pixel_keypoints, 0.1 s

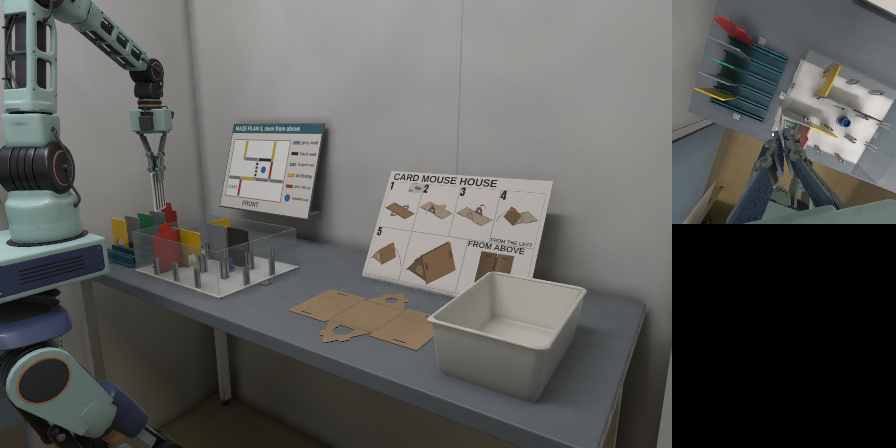R -505 -138 1348, 2 97 23, 100 -2 0, 3. Base. Camera 427, -2 -97 -23

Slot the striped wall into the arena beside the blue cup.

R328362489331426490335427489 B500500500
